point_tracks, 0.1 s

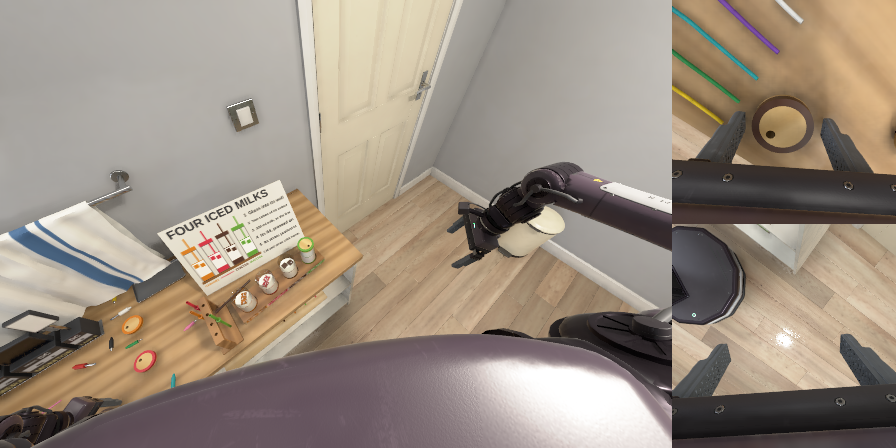R 352 67 666, -26 52 81, 17 -80 57, 110. L -636 539 611, 0 58 82, 27 -79 55, 75. Base. Camera 833, 0 -58 -82
0: (486.2, 224.6, 0.568)
1: (456.6, 265.4, 0.629)
2: (450.9, 227.7, 0.703)
10: (57.2, 428.6, 0.513)
11: (115.9, 399.5, 0.637)
12: (86.4, 444.2, 0.584)
base: (0.000, 0.000, 0.000)

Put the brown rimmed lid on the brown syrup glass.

0: (486.1, 224.6, 0.568)
1: (456.5, 265.3, 0.629)
2: (450.8, 227.6, 0.703)
10: (57.1, 428.6, 0.513)
11: (110.1, 408.4, 0.626)
12: (92.9, 434.2, 0.596)
